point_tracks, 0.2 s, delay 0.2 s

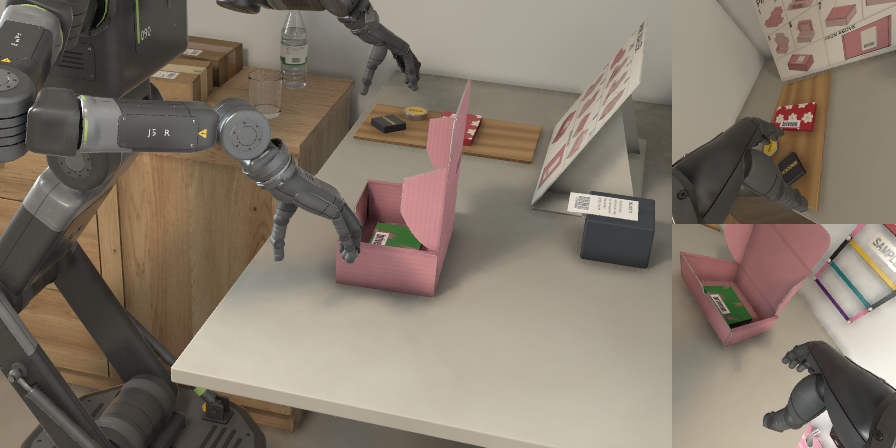R -33 36 1475, -4 89 46, 98 -7 20, 80, tips 15 -1 124, 21 94 126, 4 94 126, -12 95 122, -28 95 107. L 108 -279 2129, -4 89 45, -92 14 -36, 96, tips 15 9 124, 21 -103 125, 4 -102 125, -13 -103 122, -28 -102 104. Base. Camera 1680, 4 -89 -46
0: (313.8, 171.0, 1.420)
1: (276.5, 251.2, 1.465)
2: (346.0, 246.2, 1.485)
3: (0.015, -0.001, 0.124)
4: (0.021, 0.094, 0.126)
5: (0.004, 0.094, 0.126)
6: (-0.012, 0.095, 0.122)
7: (-0.028, 0.095, 0.107)
10: (391.8, 27.9, 2.074)
11: (362.1, 88.3, 2.108)
12: (413.8, 82.9, 2.149)
13: (0.015, 0.009, 0.124)
14: (0.021, -0.103, 0.125)
15: (0.004, -0.102, 0.125)
16: (-0.013, -0.103, 0.122)
17: (-0.028, -0.102, 0.104)
base: (0.000, 0.000, 0.000)

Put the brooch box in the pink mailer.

0: (313.8, 170.6, 1.420)
1: (276.6, 250.7, 1.465)
2: (345.8, 245.8, 1.485)
3: (0.015, 0.000, 0.124)
5: (0.005, 0.094, 0.125)
6: (-0.012, 0.094, 0.122)
10: (393.1, 43.8, 2.132)
11: (365.3, 103.2, 2.161)
12: (412.9, 95.6, 2.212)
15: (0.004, -0.103, 0.125)
